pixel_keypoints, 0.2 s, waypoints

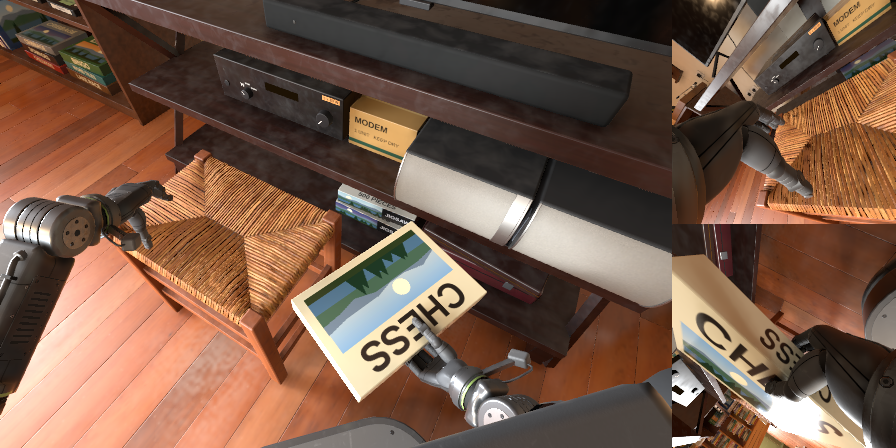R 140 185 619, -60 -69 41, 0 50 86, 34, tips 14 15 105, 17 62 105, 3 62 105, -10 61 102, -23 60 92. L -327 -10 637, 4 41 91, -14 91 -40, 81, tips 13 11 103, 18 -85 105, 3 -90 105, -11 -90 102, -24 -88 86. Camera 916, 0 -61 -80

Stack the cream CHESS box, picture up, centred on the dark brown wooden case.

R642784522601683538596690516t499532489i500482495m500489497r500496499l500498500 L283440500t500500500i501497499m500500500
